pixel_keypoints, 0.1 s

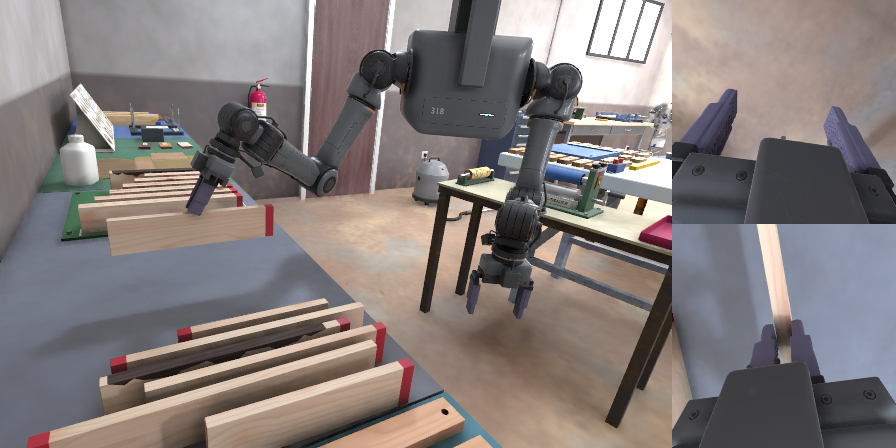R -309 -38 870, -48 87 9, -47 -34 81, 17. L 352 189 883, -7 93 35, -99 -9 4, 94. Base. Camera 489, 7 -93 -35

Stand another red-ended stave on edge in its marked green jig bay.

R376394543353465551352461535 L668553500 B500500500
